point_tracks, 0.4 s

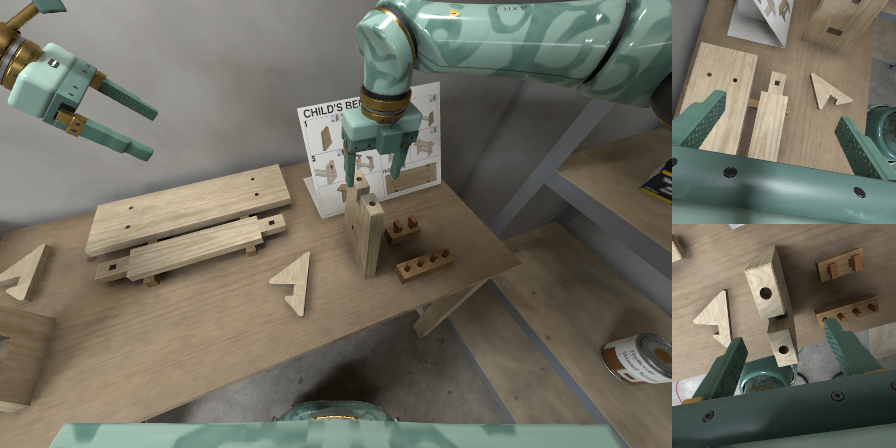R 68 -91 456, 0 61 79, 96 -21 17, 78. L -303 -149 391, 57 31 76, 35 74 -57, 110. Base. Head 0 52. Camera 1329, 0 -61 -79
0: (381.6, 110.6, 0.361)
1: (346.5, 178.6, 0.448)
2: (396.3, 169.1, 0.464)
10: (29.3, 69.6, 0.300)
11: (140.0, 152.6, 0.354)
12: (147.2, 109.2, 0.428)
base: (0.000, 0.000, 0.000)
head: (0.002, 0.908)

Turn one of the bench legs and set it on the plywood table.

0: (372.0, 143.0, 0.405)
1: (347.5, 198.5, 0.493)
2: (382.1, 190.7, 0.506)
10: (29.5, 69.6, 0.300)
11: (140.0, 152.6, 0.354)
12: (147.3, 109.3, 0.428)
